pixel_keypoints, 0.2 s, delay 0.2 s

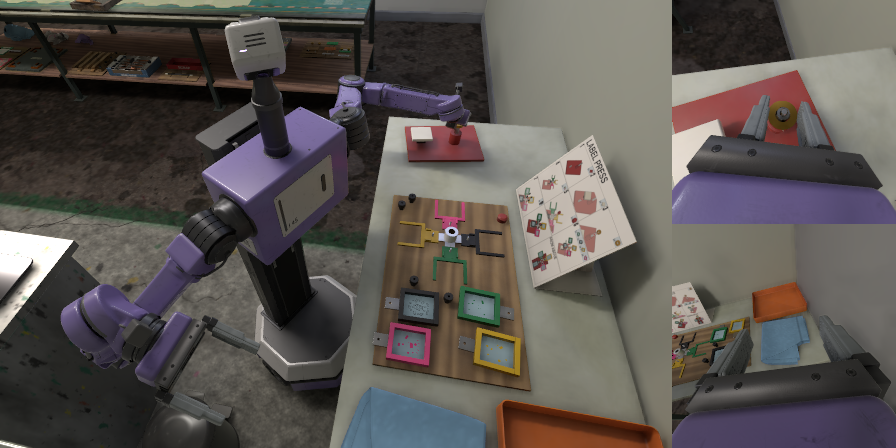R -146 225 544, 90 44 5, -33 72 -61, 94. L 462 -389 1415, 44 -6 90, 84 39 -38, 40. Base. Camera 986, -5 -63 -77

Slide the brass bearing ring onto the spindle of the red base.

R323678500 L614346518626357518614351515 B500500500
